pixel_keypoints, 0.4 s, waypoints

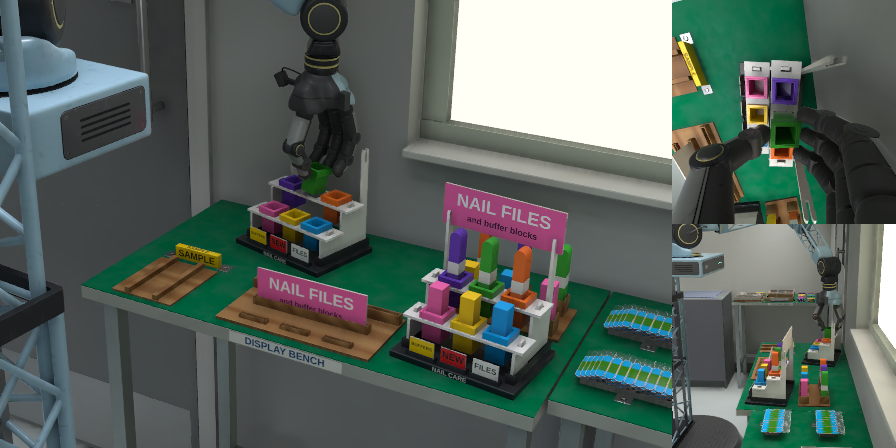R -35 -109 1879, -5 89 45, 67 -30 67, 37, tips 0 -29 176, 30 25 177, 0 31 179, -30 24 178. Camera 1605, 2 -91 -41

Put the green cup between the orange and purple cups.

R484325503473423505488413500t500506499i500499500m500492498r500500500
